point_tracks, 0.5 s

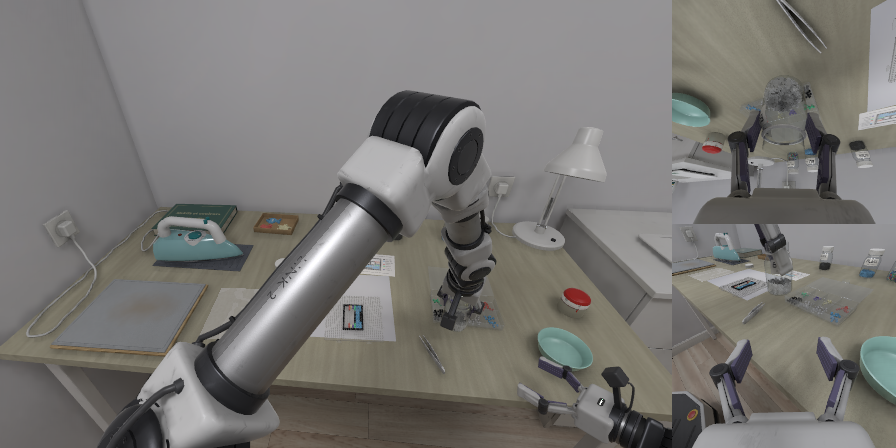R 403 313 635, -59 -21 78, 79 -34 51, 82. L 287 191 723, 22 61 77, -81 -32 48, 57. Camera 672, 0 -84 -54
0: (605.3, 415.5, 0.542)
1: (519.0, 390.3, 0.609)
2: (542.1, 361.0, 0.661)
10: (463.0, 281.0, 0.631)
11: (441.7, 297.5, 0.742)
12: (474.9, 312.4, 0.705)

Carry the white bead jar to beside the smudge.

0: (605.8, 415.9, 0.541)
1: (519.3, 390.5, 0.609)
2: (542.4, 361.2, 0.661)
10: (501.6, 317.1, 0.594)
11: (476.6, 329.6, 0.702)
12: (510.2, 347.3, 0.664)
